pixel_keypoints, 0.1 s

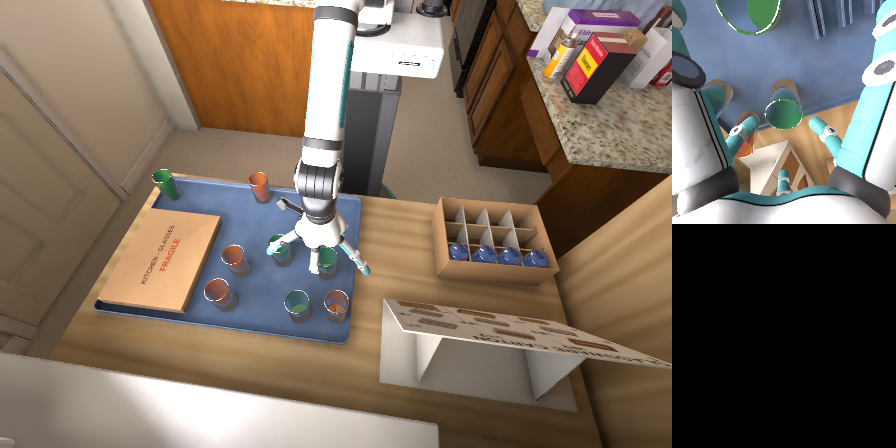R -33 63 729, -2 56 83, 99 -7 7, 158, tips 0 -118 127, 111 -36 129, 25 35 147, -69 95 129, -41 -13 147. Base. Camera 1552, 2 -56 -83

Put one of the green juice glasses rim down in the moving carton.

R484502519449548517522539517t500500500i500500500m500500500r500500499l500500500 B500500500
